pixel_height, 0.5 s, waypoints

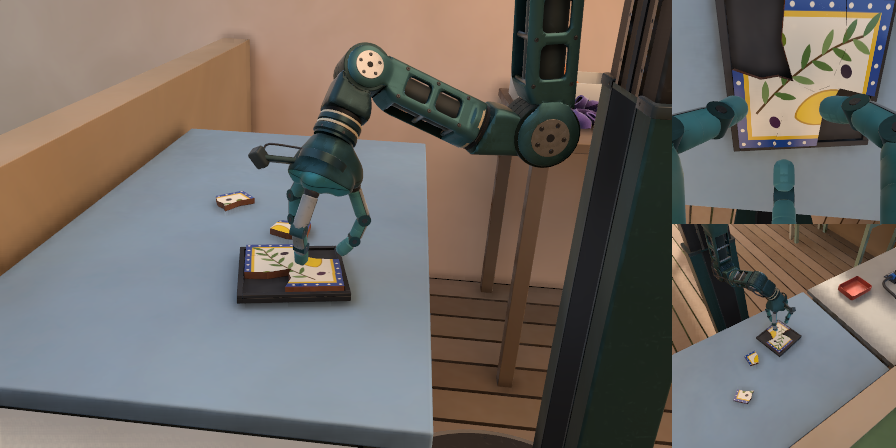R -17 381 834, -12 99 8, 40 -2 92, 62, tips 0 -40 153, 34 20 153, -34 20 153. Base. Camera 452, 1 39 92, 100 -3 0

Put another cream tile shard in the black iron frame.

R275215074489520515505t500498500i502502500m497502500
